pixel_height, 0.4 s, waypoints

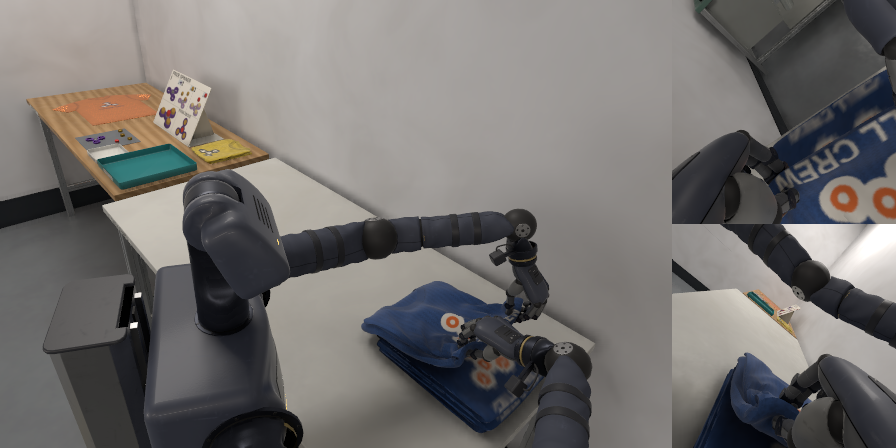R 312 723 686, -24 89 40, -54 -46 71, 2, tips 14 42 122, 18 59 126, 4 59 126, -13 55 123, -28 54 109. L 449 723 809, -18 96 21, -69 -28 67, 3, tips 19 -42 123, 21 -61 126, 4 -59 124, -13 -55 122, -27 -57 109. Base. Camera 876, 2 52 85, 100 -5 0

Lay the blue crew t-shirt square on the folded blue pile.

R479372119502500502498t505528486i501480492m501489495r500497499l500500500 L523331121500501497497t501473486i499520492m501507497r500501500l500500500 B500500500
